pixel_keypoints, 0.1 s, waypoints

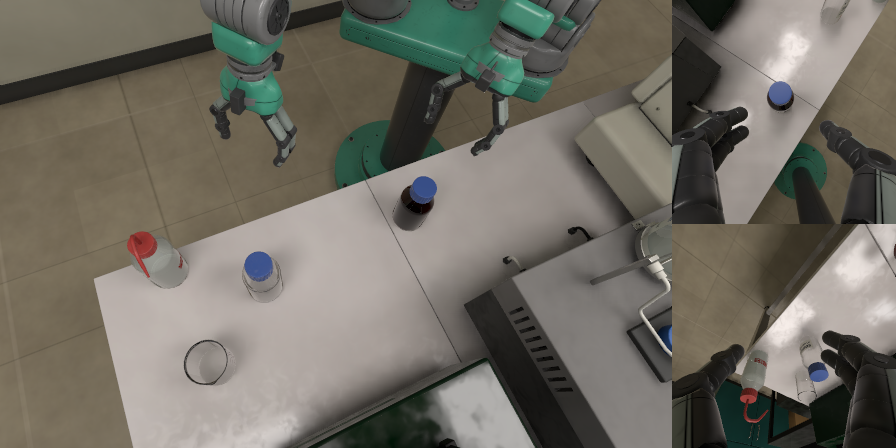R -137 -134 678, -13 53 84, 92 39 -10, 86, tips 0 -54 146, 12 50 147, -12 50 147. L 207 -162 706, -31 67 68, -81 -56 18, 79, tips 0 49 145, 12 -47 146, -12 -48 146. Camera 815, 7 -39 -92

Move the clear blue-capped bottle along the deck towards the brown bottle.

R420339491395409485445439489t500512501i500487500m500487500 L659255492593329494645375493t500500500i500500500m500500500
